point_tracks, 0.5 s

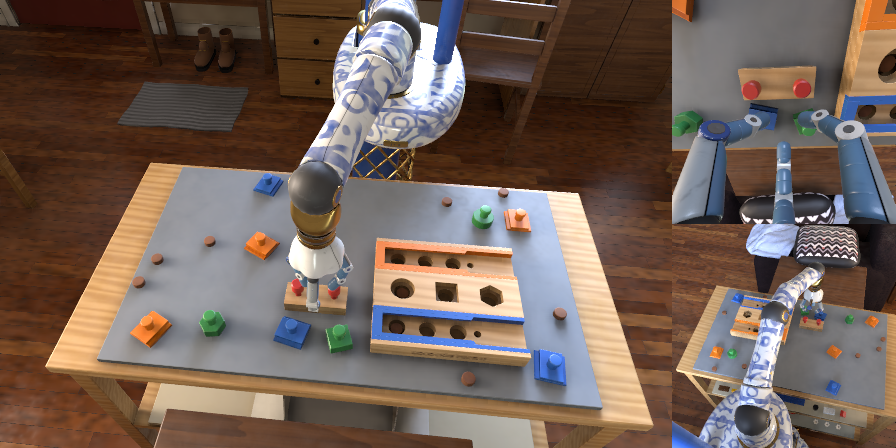R -32 115 859, -1 65 76, 79 47 -39, 38, tips 0 -27 147, 23 13 146, -24 13 146. Base. Camera 843, 1 -65 -76
0: (315.8, 246.1, 0.769)
1: (304.4, 279.4, 0.871)
2: (329.8, 296.4, 0.848)
3: (0.000, -0.027, 0.147)
4: (0.023, 0.013, 0.146)
5: (-0.024, 0.013, 0.146)
base: (0.000, 0.000, 0.000)

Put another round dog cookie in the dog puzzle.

0: (315.0, 246.0, 0.769)
1: (303.8, 279.4, 0.871)
2: (329.2, 296.4, 0.848)
3: (0.000, -0.027, 0.146)
4: (0.024, 0.013, 0.146)
5: (-0.023, 0.013, 0.146)
base: (0.000, -0.118, 0.000)
